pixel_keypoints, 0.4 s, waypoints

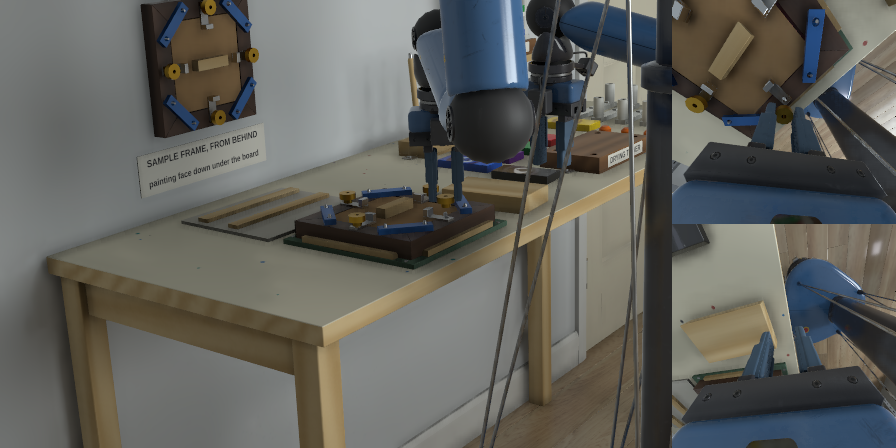R 340 -104 1765, 6 96 28, 77 14 -63, 32. L 158 -47 1617, 6 96 28, 99 -3 -13, 25. Base. Camera 500, -6 -96 -28

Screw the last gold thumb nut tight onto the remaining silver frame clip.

R713287500 L605329502614450503600451501 B500500500
